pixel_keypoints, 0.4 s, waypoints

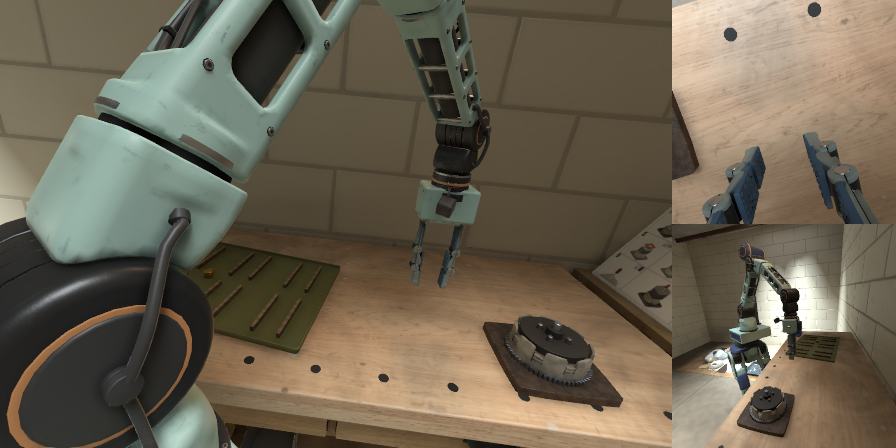R 187 101 620, -8 93 37, -99 -11 5, 42. Base. Camera 1320, 8 -93 -36

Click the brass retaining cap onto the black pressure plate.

R523481568532562562503557562 B500500500
